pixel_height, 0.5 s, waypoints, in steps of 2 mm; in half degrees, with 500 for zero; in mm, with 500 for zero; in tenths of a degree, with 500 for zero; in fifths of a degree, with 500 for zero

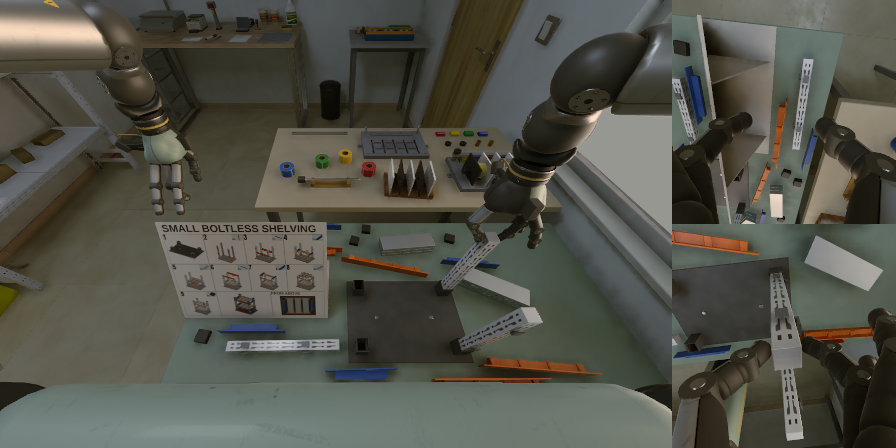R 328 400 282, 6 99 -12, 100 -6 -1, 25, tips 0 -20 143, 23 78 145, 0 22 148, -23 78 145. L -366 393 433, 1 100 -6, -2 6 100, 56, tips 0 38 145, 23 -102 129, 0 -36 147, -23 -102 129. Base. Head 0 52. Camera 1442, 0 79 62, 100 0 0

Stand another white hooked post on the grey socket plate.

R509216549506500502512t500492502i500523486m500504499r500523486 L216202465500500500501t500500500i500500500m500500500r500500500 B500500500
